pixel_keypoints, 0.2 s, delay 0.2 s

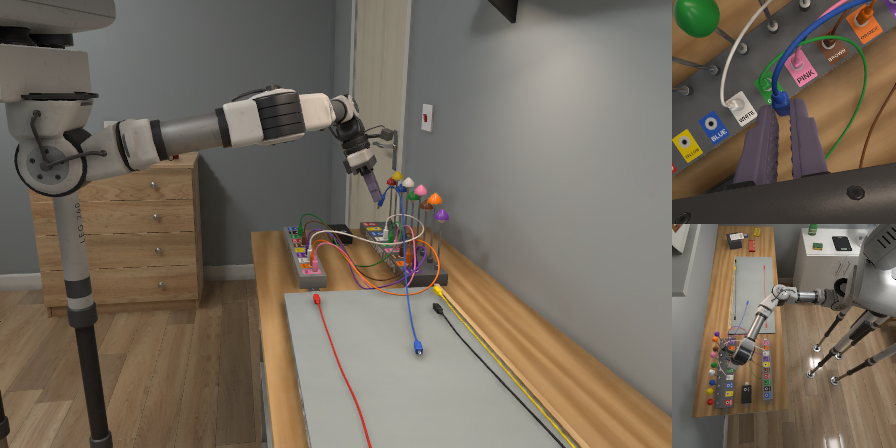R 102 -70 1268, 38 91 17, -19 26 -95, 11. Base. Camera 442, 3 -96 -28

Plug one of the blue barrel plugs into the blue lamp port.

R512417570539463576541465586 B500500500
